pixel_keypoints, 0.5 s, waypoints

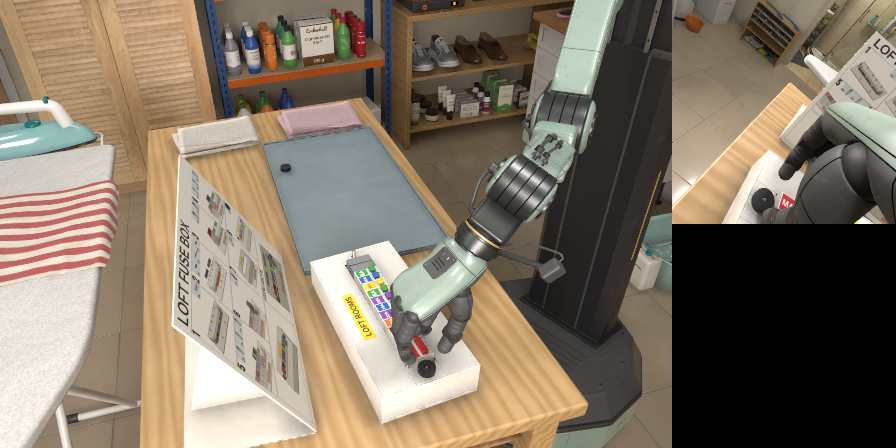R 130 178 810, 2 82 58, -94 21 -27, 21, tips 19 29 149, 20 84 150, 8 53 88, -13 48 79. Base. Camera 735, -5 -81 -59

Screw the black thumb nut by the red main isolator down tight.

R597601510598689509581700508t502508499i501492499m500499501r500500500 B500500500
